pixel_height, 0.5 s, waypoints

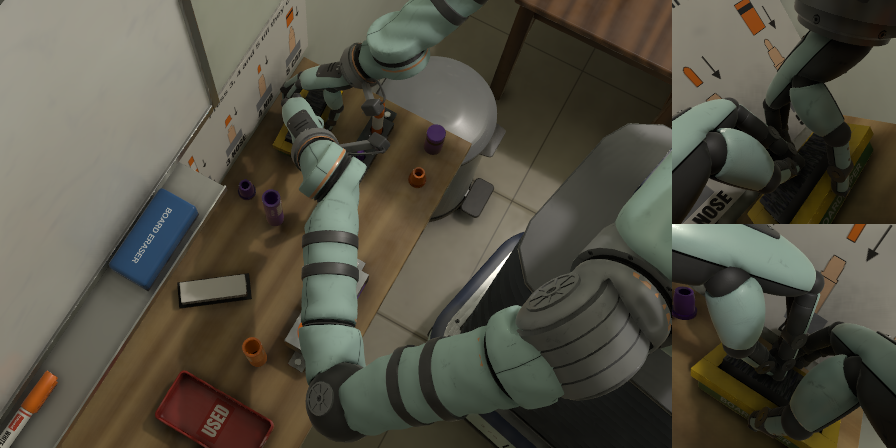R -36 1202 554, -15 93 -34, -92 -1 38, 52, tips 13 12 105, 17 77 106, 3 76 105. L -44 1182 545, 4 93 37, 60 28 -75, 0, tips 12 -39 102, 18 -40 105, 5 -39 101. Base. Camera 1234, 0 95 31, 100 0 0

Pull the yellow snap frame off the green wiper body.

R310113043500500500485t504544482i499470496m501477495 L306122037499500499500t507464473i497527482m500511495 B500500500
